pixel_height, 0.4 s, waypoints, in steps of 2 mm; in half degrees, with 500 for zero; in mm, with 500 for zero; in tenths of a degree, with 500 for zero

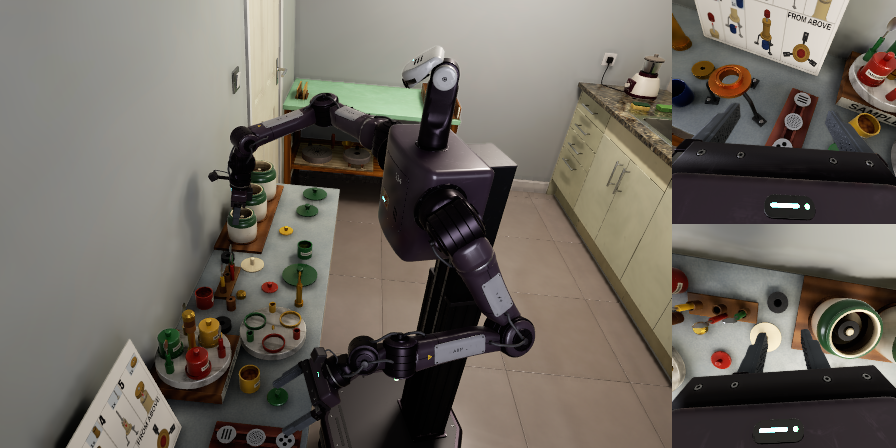R -280 901 1384, -14 99 -2, -17 0 99, 42. L -51 910 661, -79 58 -22, -27 0 96, 110. Base. Camera 1832, 4 55 84, 100 -7 0

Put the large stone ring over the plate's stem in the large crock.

R228241466500475499500 L283404461 B500500500
